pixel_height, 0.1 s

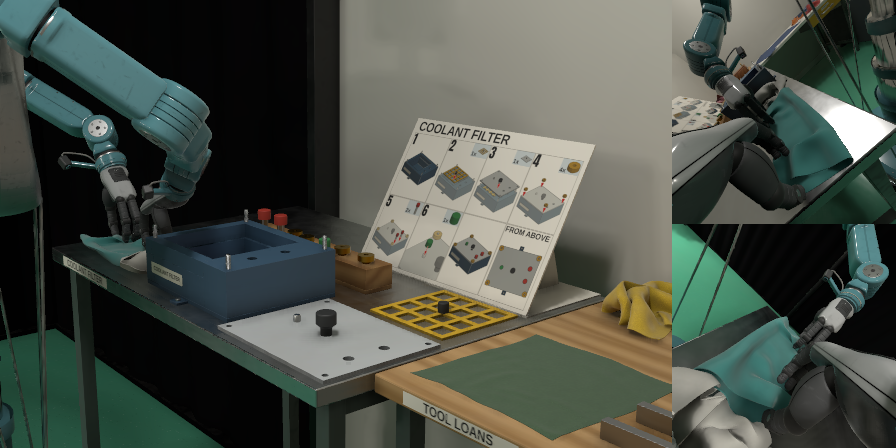R -348 495 1789, -1 100 1, -61 -2 79, 40, tips 16 17 124, 21 72 125, 4 73 124. L -447 494 1917, 2 100 -2, -61 3 79, 49, tips 15 -18 124, 21 -79 125, 4 -85 125. Base. Camera 511, 0 24 97, 100 0 0

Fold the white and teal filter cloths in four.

R157247019500500500482t501513499i500493499m500496499 L120230020500500500477t501484497i500510499m500506499 B500500500
